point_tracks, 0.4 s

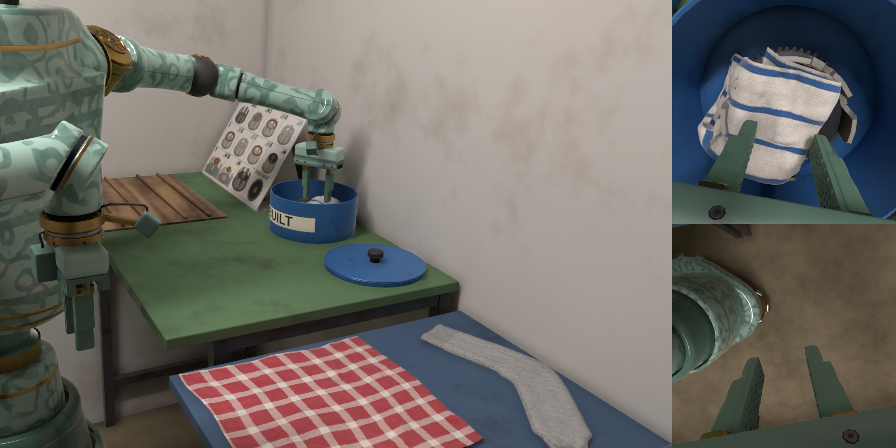R -310 129 802, -7 94 32, 56 30 -77, 36. L -46 -70 1604, -7 95 32, -90 -19 39, 46. Base. Camera 537, 7 -94 -32
0: (72.7, 236.8, 0.763)
1: (72.4, 320.2, 0.823)
2: (84.8, 340.2, 0.780)
10: (318.9, 145.3, 1.566)
11: (303.9, 191.7, 1.617)
12: (328.2, 196.5, 1.592)
base: (0.000, 0.000, 0.000)

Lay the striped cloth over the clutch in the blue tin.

0: (72.6, 237.1, 0.762)
1: (72.3, 320.4, 0.823)
2: (84.7, 340.4, 0.780)
10: (318.8, 149.5, 1.570)
11: (304.4, 195.8, 1.620)
12: (327.4, 200.5, 1.596)
